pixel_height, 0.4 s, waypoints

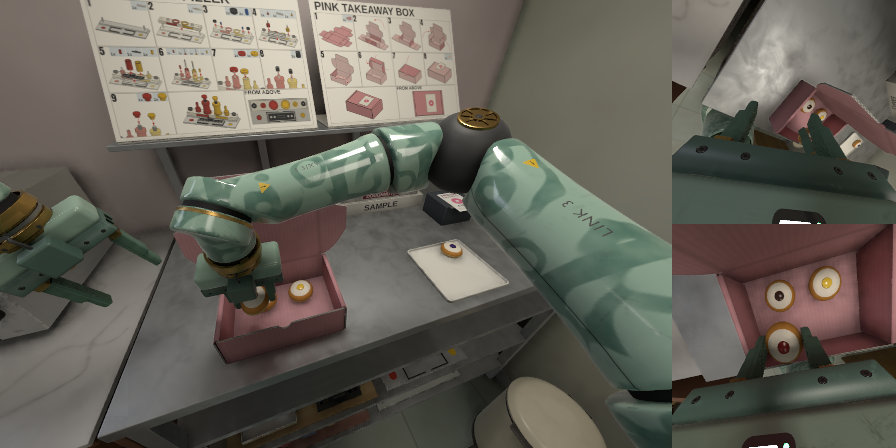R -145 338 254, -7 98 20, 96 1 28, 46. L -318 262 233, 25 93 27, 64 -37 68, 70. Base. Head -18 35. Camera 443, 0 57 82, 100 0 0

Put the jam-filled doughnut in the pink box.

R262317037500500499499 L126276180 B500500500
